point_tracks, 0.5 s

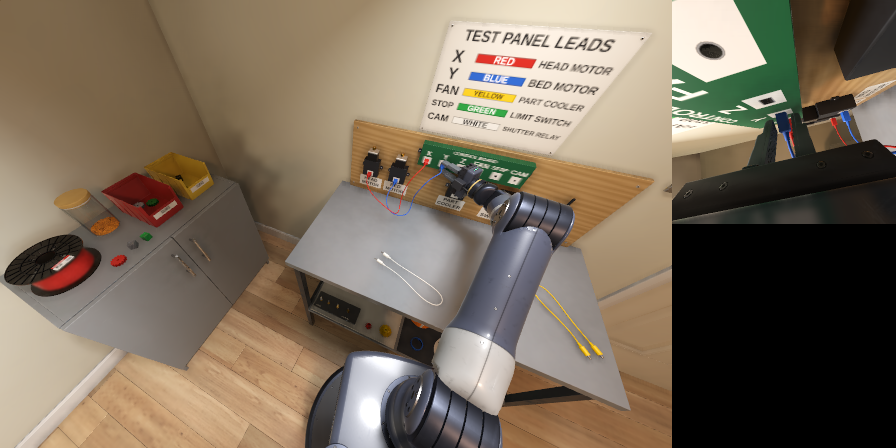R 403 -211 833, -50 -66 56, 1 65 76, 22. Base. Camera 1537, 0 -66 -75
0: (470.5, 184.3, 0.766)
1: (445.3, 161.5, 0.817)
2: (441.3, 170.9, 0.849)
base: (0.000, 0.000, 0.000)

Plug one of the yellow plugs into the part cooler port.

0: (476.0, 187.2, 0.752)
1: (450.2, 163.3, 0.802)
2: (445.5, 173.7, 0.837)
